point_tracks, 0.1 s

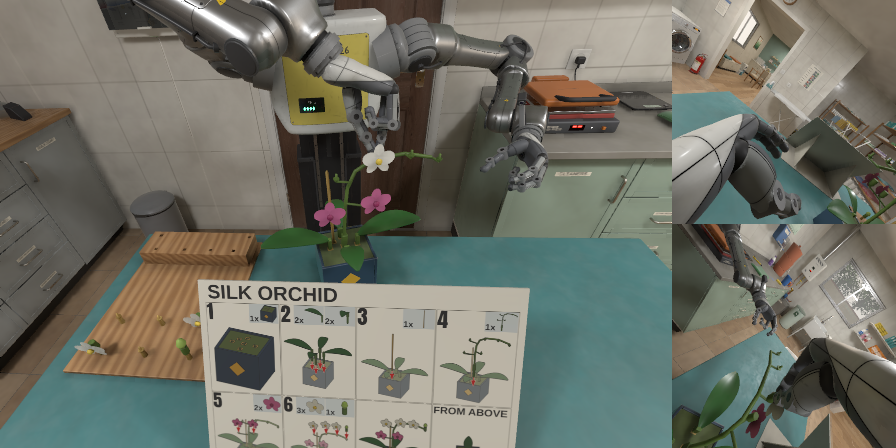R 66 -134 564, 16 89 43, 98 -18 0, 0, tips 18 45 134, 18 57 136, 7 47 77, -11 44 68. L 358 -109 728, -86 50 -14, -43 -55 71, 61, tips 12 -12 134, 25 -90 135, 6 -89 135, -11 -44 71. Base. Camera 593, -5 -77 -63
0: (365.9, 66.3, 0.512)
1: (368.5, 144.8, 0.564)
2: (380.1, 142.7, 0.564)
3: (0.018, 0.045, 0.134)
4: (0.018, 0.057, 0.136)
5: (0.007, 0.047, 0.077)
6: (-0.011, 0.044, 0.068)
10: (541.7, 147.5, 0.745)
11: (485.2, 165.2, 0.757)
12: (514.4, 181.7, 0.699)
13: (0.012, -0.012, 0.134)
14: (0.025, -0.090, 0.135)
15: (0.006, -0.089, 0.135)
16: (-0.011, -0.044, 0.071)
base: (0.000, 0.000, 0.000)

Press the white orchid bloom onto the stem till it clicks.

0: (365.7, 70.0, 0.515)
1: (368.1, 147.7, 0.567)
2: (379.7, 145.7, 0.567)
3: (0.019, 0.061, 0.129)
4: (0.021, 0.040, 0.130)
5: (0.007, 0.047, 0.074)
6: (-0.011, 0.044, 0.065)
10: (541.9, 147.6, 0.744)
11: (485.3, 165.4, 0.757)
12: (514.5, 182.0, 0.699)
13: (0.013, -0.012, 0.134)
